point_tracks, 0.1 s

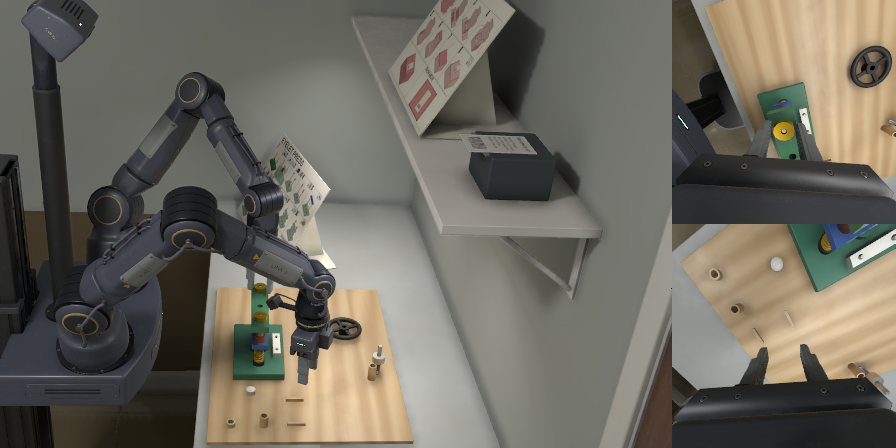R -60 310 1723, -7 88 47, 32 -42 85, 45. L -177 144 1906, -8 88 46, 97 18 -19, 35. Base. Camera 1190, 8 -88 -47
0: (310.2, 322.9, 1.667)
1: (301.2, 378.8, 1.695)
2: (312.1, 361.1, 1.750)
10: (261.2, 239.8, 1.850)
11: (270.5, 287.0, 1.900)
12: (248.2, 282.4, 1.911)
base: (0.000, 0.000, 0.000)

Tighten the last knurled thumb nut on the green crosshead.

0: (310.2, 322.8, 1.667)
1: (301.2, 378.7, 1.695)
2: (312.2, 361.0, 1.750)
10: (261.2, 239.9, 1.850)
11: (271.0, 284.1, 1.912)
12: (247.7, 285.5, 1.899)
